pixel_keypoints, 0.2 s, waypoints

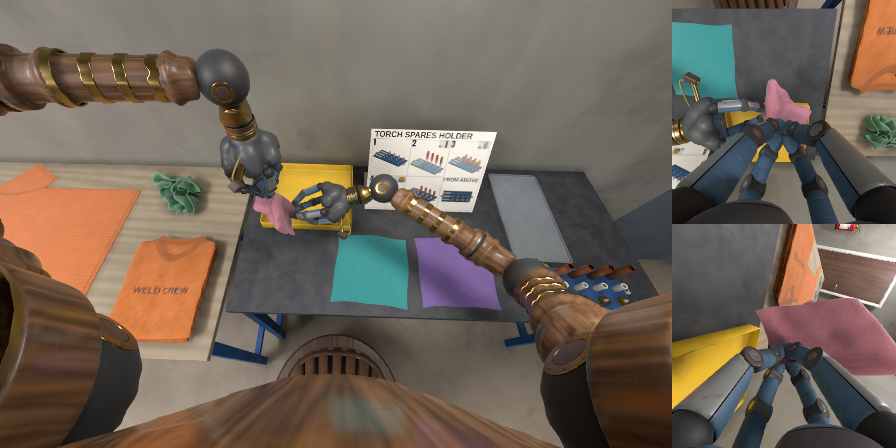R -126 -38 816, -92 22 31, -34 -84 -42, 2, tips 0 -9 181, 10 -1 182, 0 12 179, -10 4 183. L -181 -88 656, 0 52 86, -73 59 -35, 2, tips 0 9 180, 11 1 182, -1 -13 181, -12 -4 179. Base. Camera 848, 0 -51 -86

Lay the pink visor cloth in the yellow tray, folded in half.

R494467500461483498459478502t500534475i455501461m501458467r549496461 L415395500426450502431445498t500485491i474499483m501524486r521504487 B500500500
